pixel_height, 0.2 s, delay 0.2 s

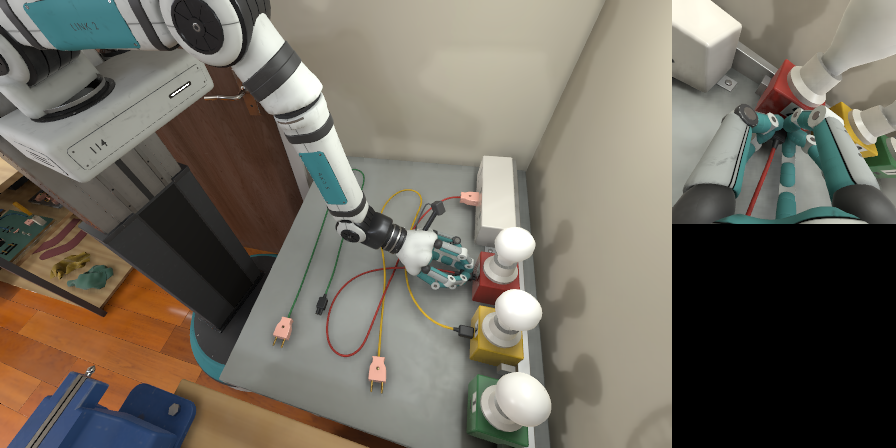R 185 587 310, 86 41 -31, -44 28 -85, 14, tips 0 -14 142, 11 -4 140, 7 10 141, -5 18 143, -15 -11 143. Camera 633, -12 78 62, 99 15 0

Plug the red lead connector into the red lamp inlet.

R466271048499493500486t500500500i499500499m500499500r499491497l505508497
